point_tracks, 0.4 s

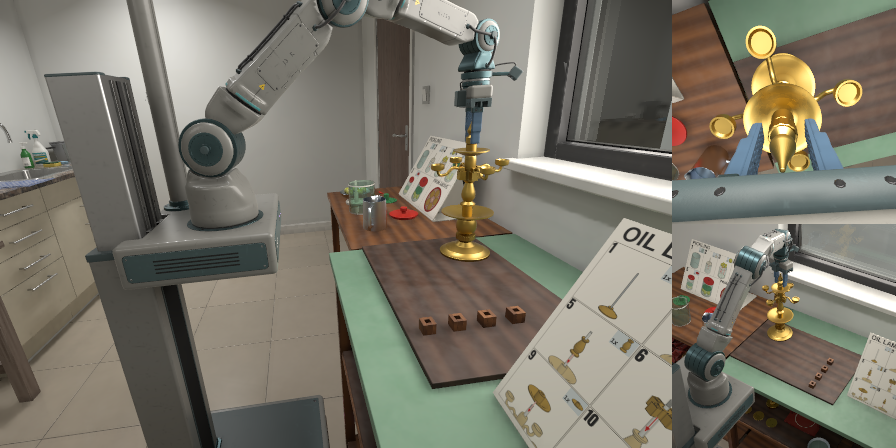R 342 -216 873, 6 95 32, -9 32 -94, 41. Base. Camera 422, -6 -94 -32
0: (474.6, 85.6, 0.834)
1: (468.0, 135.8, 0.901)
2: (474.7, 138.0, 0.844)
base: (0.000, 0.000, 0.000)

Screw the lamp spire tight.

0: (474.6, 85.4, 0.833)
1: (468.3, 136.4, 0.882)
2: (473.7, 137.0, 0.863)
